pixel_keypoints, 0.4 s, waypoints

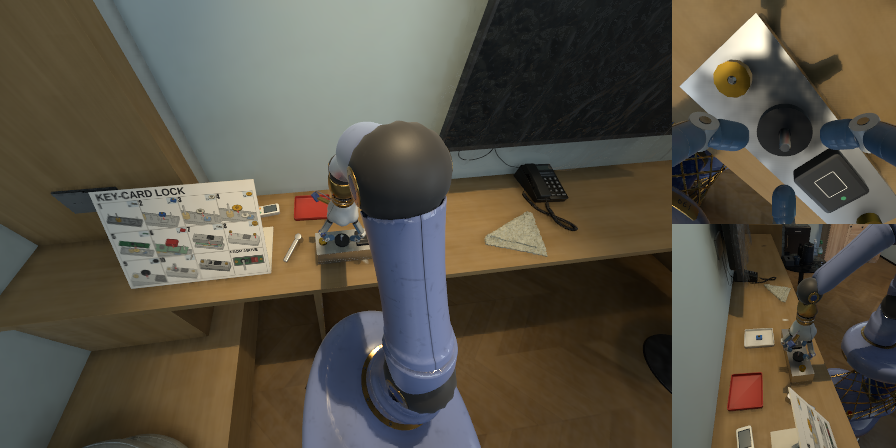R 19 31 744, 0 62 78, 88 -37 29, 55, tips 0 -35 136, 31 18 137, -31 18 136. Camera 701, 0 -63 -78

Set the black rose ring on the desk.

R506487544493530537516515540t500500500i500500500m500500500
